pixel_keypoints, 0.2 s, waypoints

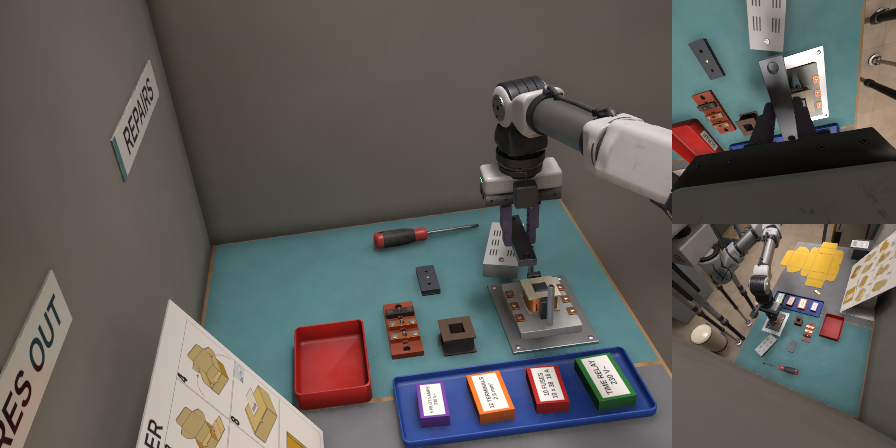R 284 18 1139, 12 84 54, 99 -11 -5, 26. Base. Camera 785, -13 -84 -53

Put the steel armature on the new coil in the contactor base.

R706435471690540472716534473 B500500500
